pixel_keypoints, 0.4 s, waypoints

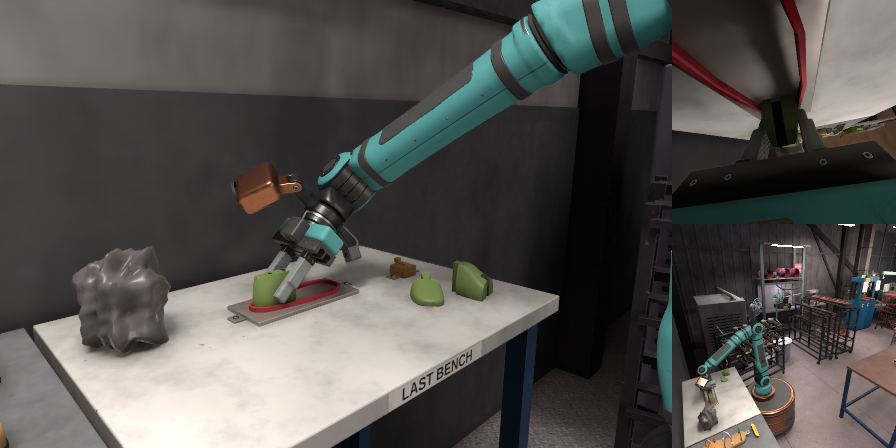R -97 103 759, -53 78 -33, 67 14 -73, 36. Camera 287, -1 -98 -20

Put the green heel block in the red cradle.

R479508500425589509452607490
